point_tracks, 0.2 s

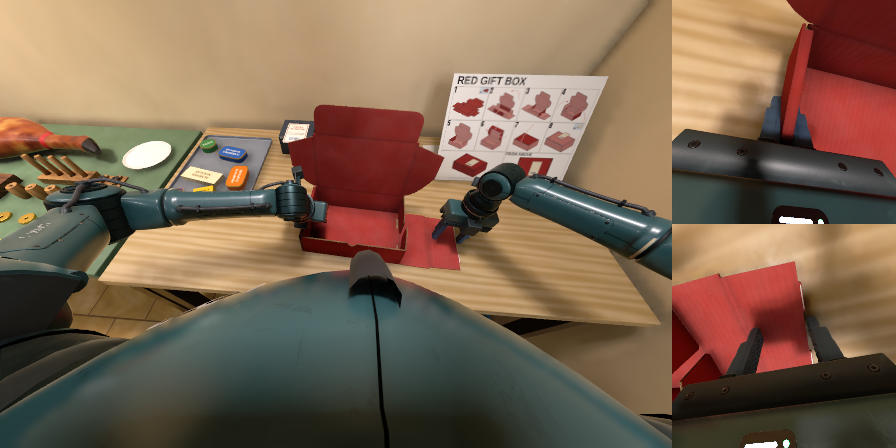R 304 34 610, -9 56 82, 98 18 -1, 56. L -69 -26 642, 8 8 99, 99 12 -9, 9. Base. Head 7 55. Camera 532, 0 -58 -81
0: (473.2, 208.5, 0.511)
1: (432.9, 233.0, 0.611)
2: (460.6, 238.0, 0.610)
10: (301.0, 208.0, 0.522)
11: (315.8, 214.7, 0.640)
12: (305.7, 213.4, 0.643)
base: (0.000, 0.000, 0.000)
head: (0.122, 0.952)

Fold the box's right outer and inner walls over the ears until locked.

0: (469.8, 208.4, 0.512)
1: (429.7, 232.6, 0.611)
2: (457.1, 237.8, 0.611)
10: (301.1, 209.1, 0.525)
11: (315.7, 214.9, 0.643)
12: (306.2, 213.7, 0.645)
